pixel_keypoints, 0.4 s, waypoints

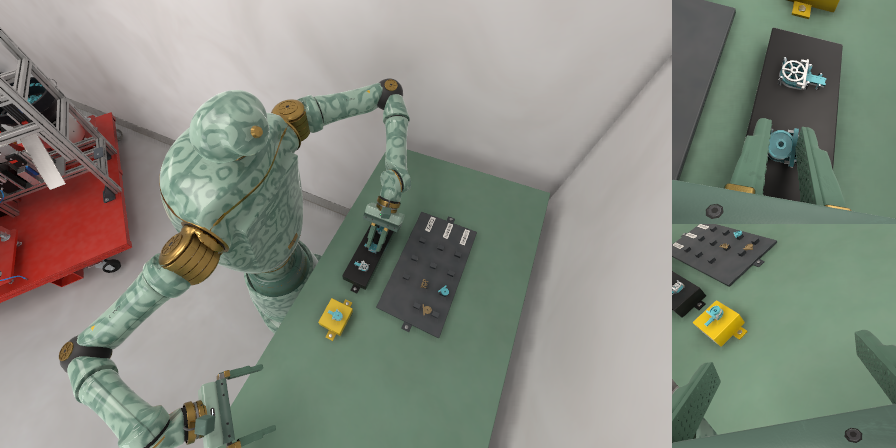R -158 374 664, 82 0 57, 33 81 -48, 110. L 119 66 962, -25 91 33, -88 -36 32, 22. Base. Camera 916, -8 -52 -85

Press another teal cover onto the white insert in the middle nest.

R367787500 L549476497534528494540531501 B500500500
